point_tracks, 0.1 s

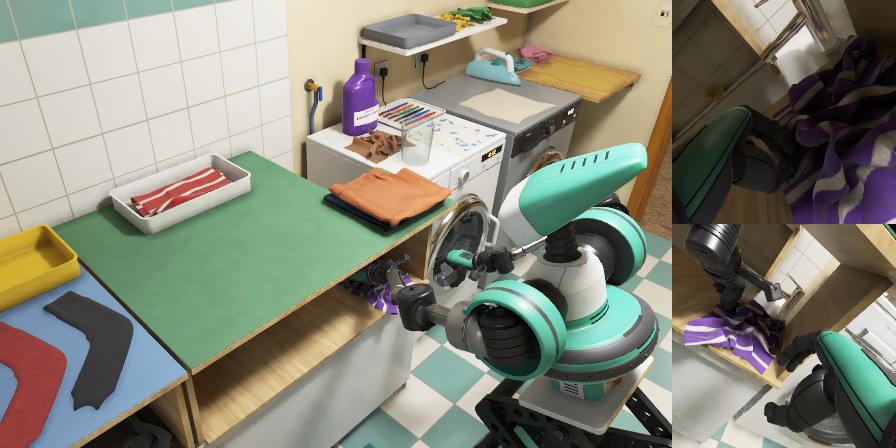R 348 170 1766, -27 66 70, -66 -66 37, 48, tips 15 15 124, 24 79 125, 6 78 125, -10 41 66, -22 39 60. L 74 215 1864, -15 72 68, 68 57 -46, 6, tips 16 -37 124, 23 -58 125, 6 -59 125, -10 -40 66, -21 -39 60. Base. Camera 1791, 0 -83 -55
0: (460.6, 253.0, 1.682)
1: (452.4, 284.0, 1.753)
2: (436.7, 269.1, 1.778)
3: (0.015, 0.015, 0.124)
4: (0.024, 0.079, 0.125)
5: (0.006, 0.078, 0.125)
6: (-0.010, 0.041, 0.066)
7: (-0.022, 0.039, 0.060)
10: (363.8, 263.1, 1.782)
11: (359.9, 289.6, 1.858)
12: (354.5, 284.7, 1.870)
13: (0.016, -0.037, 0.124)
14: (0.023, -0.058, 0.125)
15: (0.006, -0.059, 0.125)
16: (-0.010, -0.040, 0.066)
17: (-0.021, -0.039, 0.060)
base: (0.000, 0.000, 0.000)

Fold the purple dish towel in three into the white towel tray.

0: (460.4, 252.9, 1.682)
1: (452.2, 283.9, 1.754)
2: (436.6, 269.1, 1.779)
3: (0.015, 0.016, 0.124)
5: (0.006, 0.079, 0.125)
10: (359.2, 264.8, 1.778)
11: (355.7, 291.5, 1.852)
12: (349.8, 286.1, 1.866)
13: (0.015, -0.034, 0.124)
